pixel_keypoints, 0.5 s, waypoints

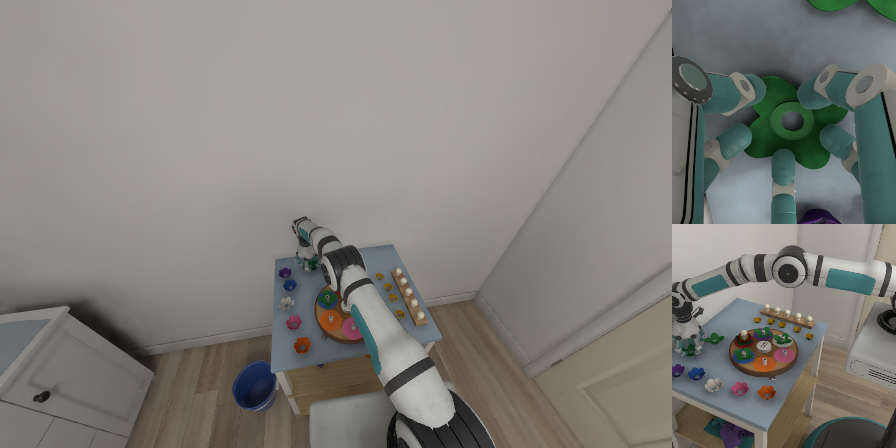R -125 192 1107, 6 73 68, -67 54 -51, 50, tips 0 -33 145, 27 -9 145, 21 27 146, -19 26 145, -30 -11 145. Base. Camera 873, 0 -77 -63

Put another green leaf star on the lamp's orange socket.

R472531431480551431472561440t500503500i498501500m495496498r504496499l503502499
